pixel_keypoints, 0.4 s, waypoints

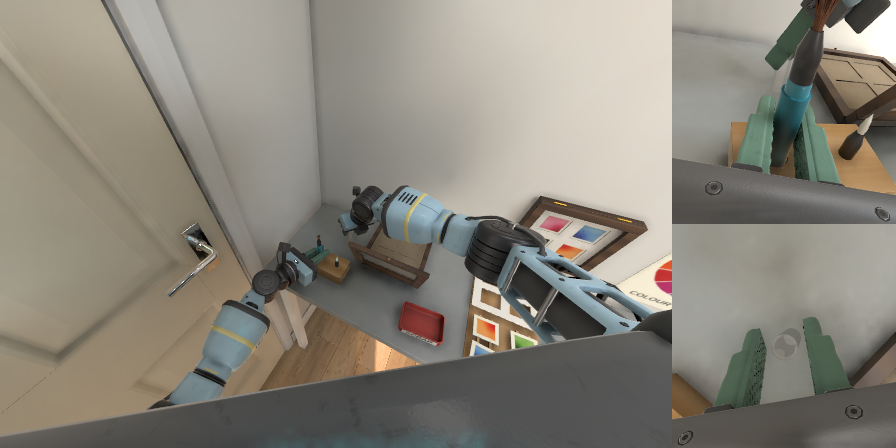R 51 24 790, -18 39 90, 92 -26 30, 30. L -41 86 711, 68 -37 63, 72 48 -50, 16. Base. Head -8 45. Camera 629, 0 -71 -71

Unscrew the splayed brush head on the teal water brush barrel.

R521437385507474401523477385 L456567500489542503483535497 B500500500
